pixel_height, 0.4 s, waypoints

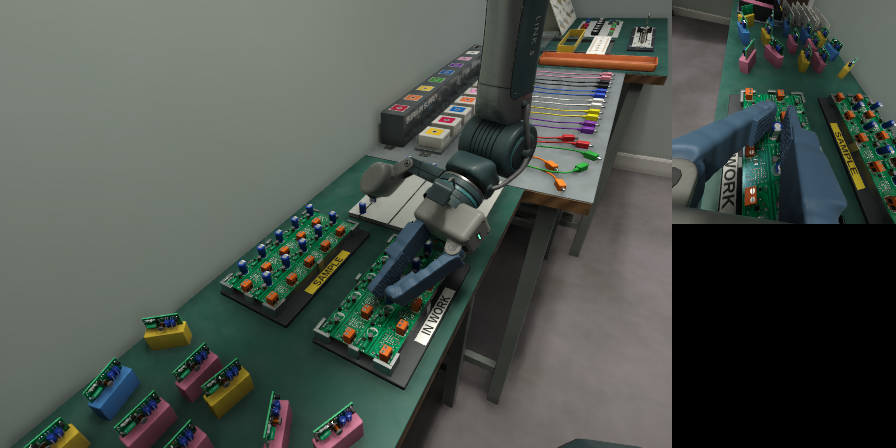R 28 369 353, -68 53 -51, -61 -1 80, 11. Base. Camera 424, -5 59 81, 100 9 0

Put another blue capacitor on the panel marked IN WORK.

R380295043500497500489 B500500500
